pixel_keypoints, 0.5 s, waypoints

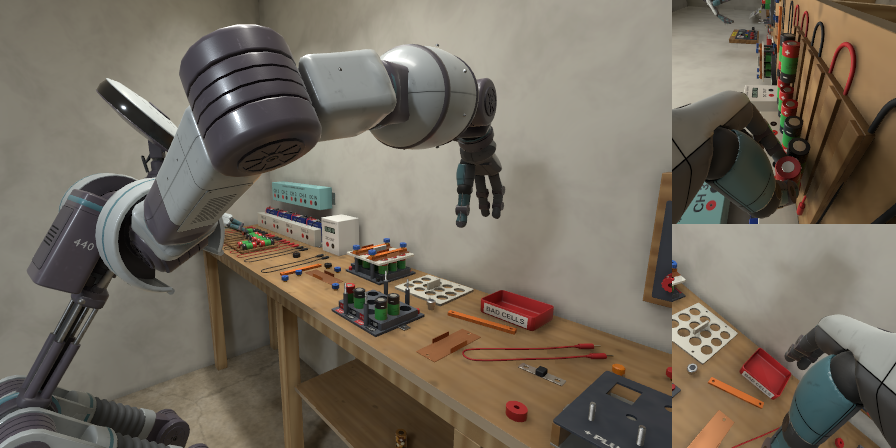R 308 -21 801, 3 98 20, 70 -17 70, 119, tips 21 -14 152, 30 130 154, 6 130 155. L -487 34 1918, 73 45 51, -58 1 82, 9, tips 22 -40 153, 23 -85 154, 8 -54 84. Base. Camera 464, -3 -98 -20

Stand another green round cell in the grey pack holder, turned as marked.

R641402498 L395476438413499435414498442t502479493i503521494m500499495 B500500500
